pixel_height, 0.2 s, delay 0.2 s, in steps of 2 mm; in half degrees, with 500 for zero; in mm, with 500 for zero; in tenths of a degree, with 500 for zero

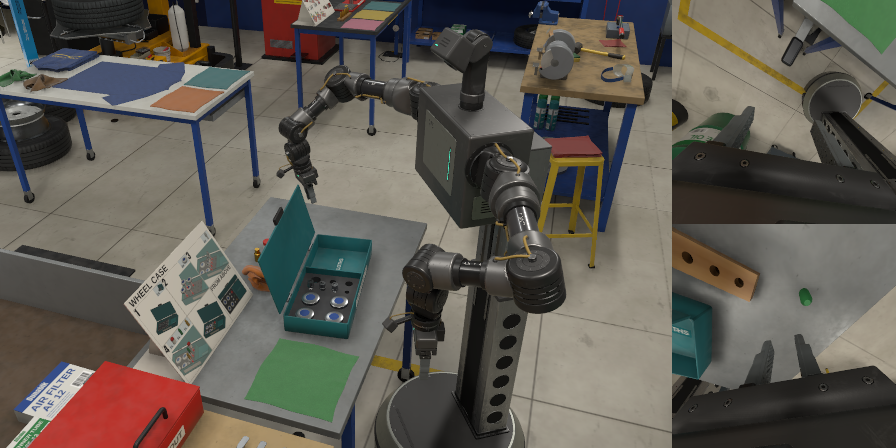R -111 1205 2044, 21 98 0, -39 8 92, 30. L 187 1097 1090, 0 100 0, 2 0 100, 79. Base. Camera 2168, -1 54 84, 100 2 0

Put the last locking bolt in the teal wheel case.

R299198478504535491500 L421360536 B500500500
